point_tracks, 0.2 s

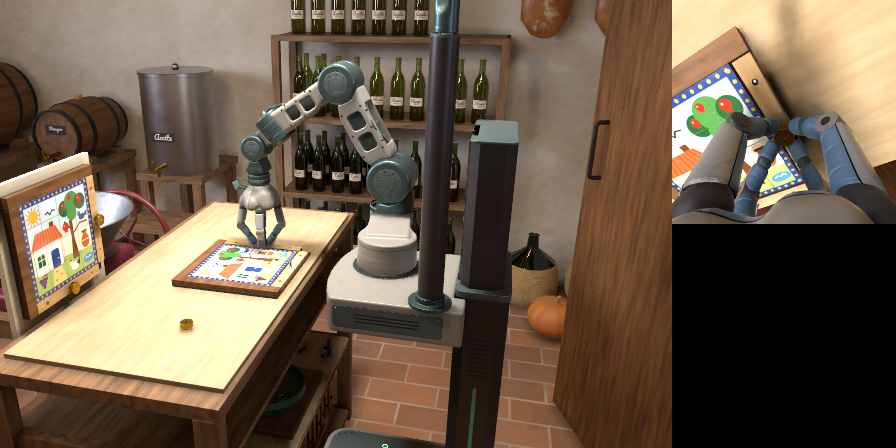R -206 39 1712, 0 94 35, 100 -2 5, 25, tips 0 -21 158, 22 0 158, 0 22 157, -22 0 157. Base. Camera 1510, 0 -94 -35
0: (259.0, 196.1, 1.670)
1: (252.8, 237.4, 1.711)
2: (268.9, 237.0, 1.713)
3: (0.000, -0.021, 0.158)
4: (0.022, 0.000, 0.158)
5: (0.000, 0.022, 0.157)
6: (-0.022, 0.000, 0.157)
base: (0.000, 0.000, 0.000)

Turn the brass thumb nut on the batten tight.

0: (259.0, 196.2, 1.670)
1: (251.7, 238.1, 1.706)
2: (270.0, 236.5, 1.717)
3: (0.000, -0.025, 0.158)
4: (0.026, 0.000, 0.158)
5: (0.000, 0.026, 0.157)
6: (-0.026, 0.000, 0.157)
